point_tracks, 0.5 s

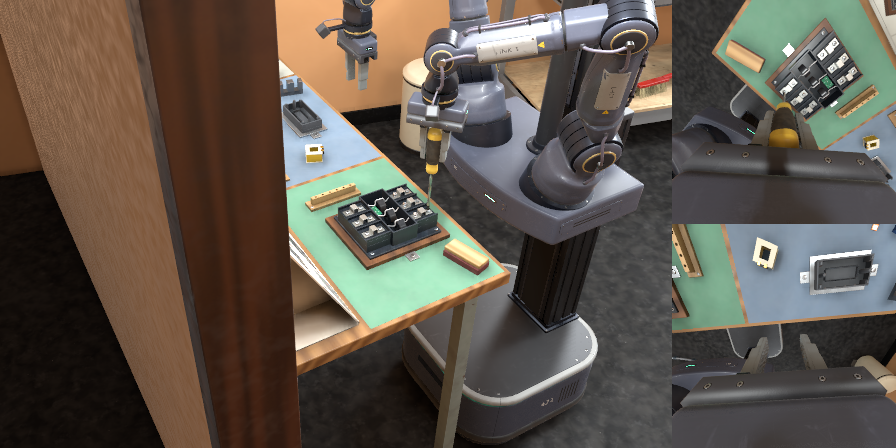R 50 -348 1796, 1 77 64, -48 -56 67, 45. L 197 -143 1500, 0 77 64, -94 -22 27, 29. Base. Camera 1915, 0 -77 -64
0: (356.1, 32.5, 1.719)
1: (362.4, 84.6, 1.774)
2: (348.8, 73.0, 1.818)
10: (437.7, 100.2, 1.423)
11: (420.8, 149.8, 1.506)
12: (444.4, 154.5, 1.493)
base: (0.000, 0.000, 0.000)

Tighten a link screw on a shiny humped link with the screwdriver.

0: (356.0, 32.5, 1.718)
1: (362.3, 84.6, 1.773)
2: (348.7, 73.0, 1.817)
10: (437.6, 102.3, 1.423)
11: (431.3, 151.3, 1.508)
12: (433.8, 156.9, 1.493)
